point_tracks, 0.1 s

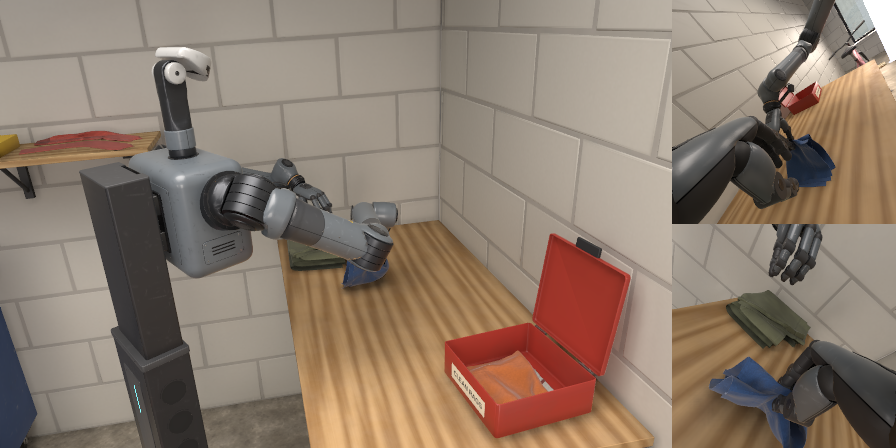R 110 106 1699, 5 90 44, -24 -41 88, 0, tips 16 33 124, 24 48 124, 6 49 125, -13 48 121. L -64 -15 1776, 32 94 12, -67 14 73, 25, tips 17 -26 123, 25 -67 124, 6 -67 124, -14 -67 121. Base. Camera 844, -6 -93 -37
0: (368.0, 222.3, 1.647)
1: (369.8, 256.9, 1.690)
2: (368.0, 254.0, 1.708)
3: (0.016, 0.033, 0.124)
4: (0.024, 0.048, 0.124)
5: (0.006, 0.049, 0.125)
6: (-0.013, 0.048, 0.121)
10: (304.7, 185.1, 1.762)
11: (312.0, 219.4, 1.793)
12: (320.5, 217.6, 1.760)
13: (0.017, -0.026, 0.123)
14: (0.025, -0.067, 0.124)
15: (0.006, -0.067, 0.124)
16: (-0.014, -0.067, 0.121)
base: (0.000, 0.000, 0.000)

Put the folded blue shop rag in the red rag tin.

0: (367.0, 214.7, 1.645)
1: (369.0, 249.8, 1.687)
2: (367.2, 247.1, 1.704)
3: (0.023, 0.074, 0.102)
4: (0.022, 0.025, 0.111)
5: (0.006, 0.036, 0.118)
10: (304.7, 185.1, 1.762)
11: (312.0, 219.4, 1.793)
12: (320.6, 217.6, 1.760)
13: (0.017, -0.026, 0.124)
14: (0.025, -0.068, 0.125)
16: (-0.015, -0.067, 0.121)
